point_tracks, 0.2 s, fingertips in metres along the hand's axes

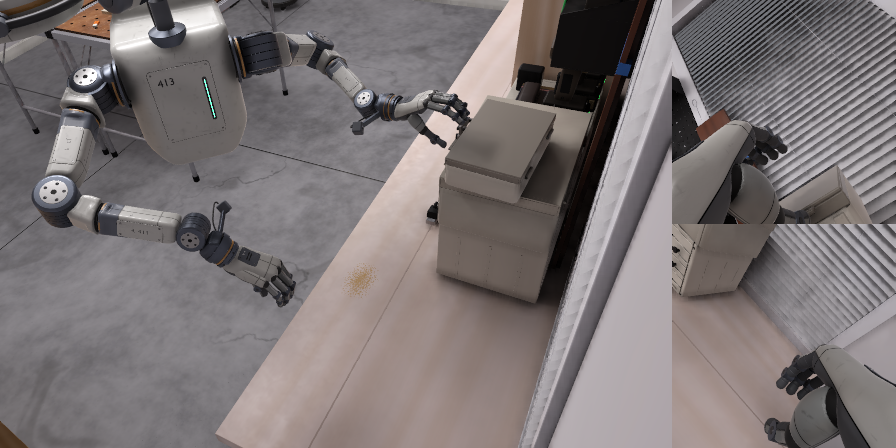R -131 144 1184, 22 73 65, 96 -3 -29, 36, tips 15 21 125, 21 72 125, 4 72 125, -13 73 122, -28 75 109. L 254 -206 1232, 78 63 -8, -30 48 82, 70, tips 15 -5 124, 21 -90 125, 4 -90 125, -12 -90 122, -28 -92 108. Camera 1207, -9 -72 -69
0: (256.2, 251.2, 1.106)
1: (261.7, 290.3, 1.192)
2: (285.8, 290.3, 1.176)
3 thumb: (0.015, 0.021, 0.125)
4 index: (0.021, 0.072, 0.125)
5 middle: (0.004, 0.072, 0.125)
6 ring: (-0.013, 0.073, 0.122)
7 little: (-0.028, 0.075, 0.109)
10: (406.9, 97.2, 1.241)
11: (440.0, 142.3, 1.269)
12: (459.2, 117.2, 1.195)
13 thumb: (0.015, -0.005, 0.124)
14 index: (0.021, -0.090, 0.125)
15 middle: (0.004, -0.090, 0.125)
16 ring: (-0.012, -0.090, 0.122)
17 little: (-0.028, -0.092, 0.108)

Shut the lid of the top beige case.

0: (256.2, 251.2, 1.106)
1: (261.8, 290.3, 1.192)
2: (285.8, 290.4, 1.176)
3 thumb: (0.014, 0.021, 0.125)
5 middle: (0.004, 0.073, 0.125)
7 little: (-0.027, 0.075, 0.109)
10: (406.9, 97.2, 1.241)
11: (440.0, 142.3, 1.269)
12: (459.3, 117.1, 1.194)
13 thumb: (0.015, -0.004, 0.124)
16 ring: (-0.013, -0.090, 0.122)
17 little: (-0.028, -0.091, 0.108)
